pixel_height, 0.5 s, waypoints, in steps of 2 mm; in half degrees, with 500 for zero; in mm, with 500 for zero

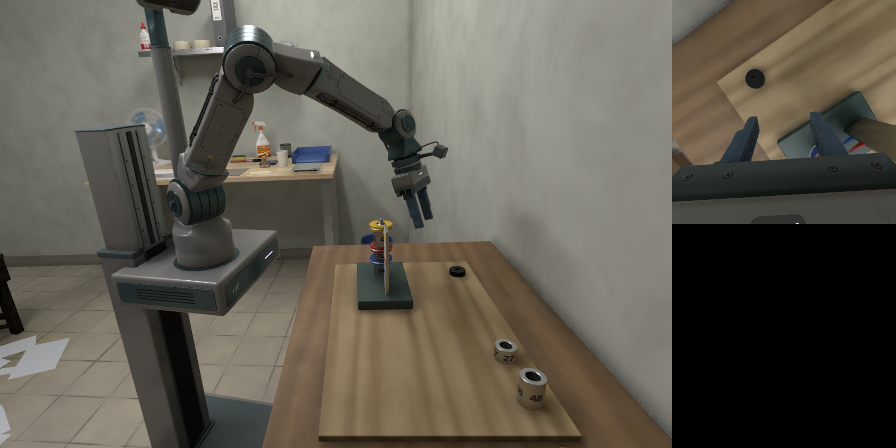R 195 298 866, 27 95 -16, -51 0 -86, 58. Camera 1328, -2 33 94, 100 5 0

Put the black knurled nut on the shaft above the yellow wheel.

R457256460514477530497
